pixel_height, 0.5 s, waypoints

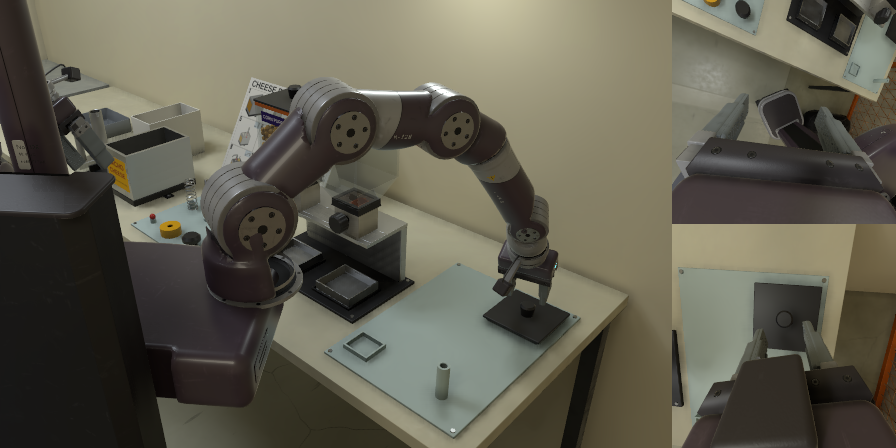R 352 708 993, 21 91 36, 86 1 -51, 52. L -459 454 1067, 42 90 13, 76 -27 -59, 94. Base. Camera 792, -1 49 87, 100 2 0

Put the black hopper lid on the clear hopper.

R527304038500499499500 L089160338500500500500
